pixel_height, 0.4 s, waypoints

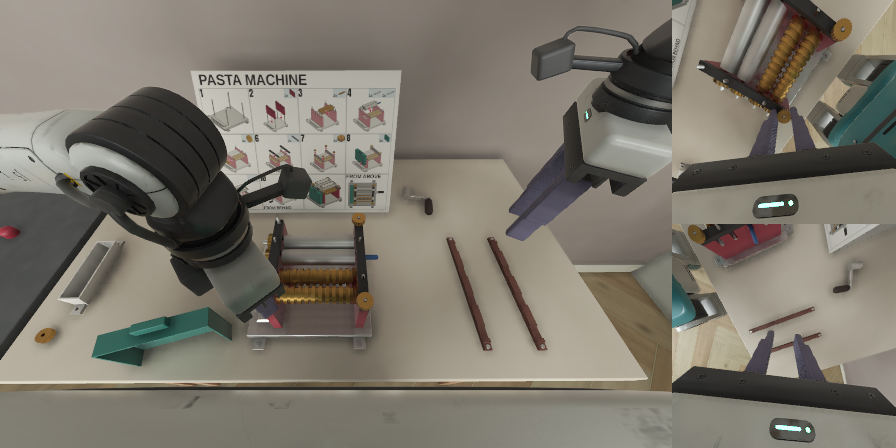R 269 276 216, 1 100 0, 47 0 88, 37. L -109 352 124, 0 100 0, 65 0 -76, 24. Base. Head 0 53. Camera 493, 0 80 60, 100 0 0

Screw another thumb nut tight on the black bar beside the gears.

R520218218 L261299141500580500511 B500500500 E500500
